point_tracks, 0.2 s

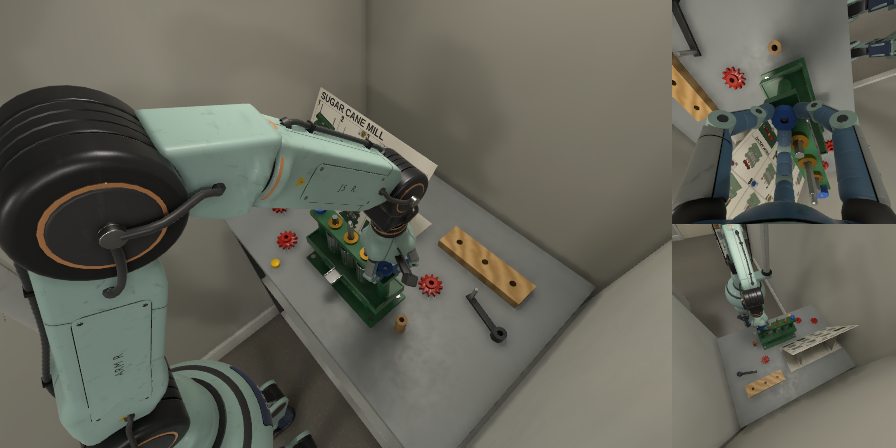R 99 86 683, 8 57 82, -97 -13 19, 24, tips 0 -21 146, 19 10 146, -16 9 145. Base. Camera 1659, -7 -57 -82
0: (387.1, 232.9, 0.585)
1: (395.5, 267.5, 0.679)
2: (373.5, 264.1, 0.687)
3: (0.000, -0.021, 0.146)
4: (0.019, 0.010, 0.146)
5: (-0.016, 0.009, 0.145)
base: (0.000, 0.000, 0.000)

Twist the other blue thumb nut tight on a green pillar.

0: (387.4, 232.8, 0.585)
1: (390.2, 269.5, 0.677)
2: (378.3, 262.0, 0.689)
3: (0.000, -0.007, 0.139)
4: (-0.001, -0.001, 0.135)
5: (-0.001, -0.001, 0.136)
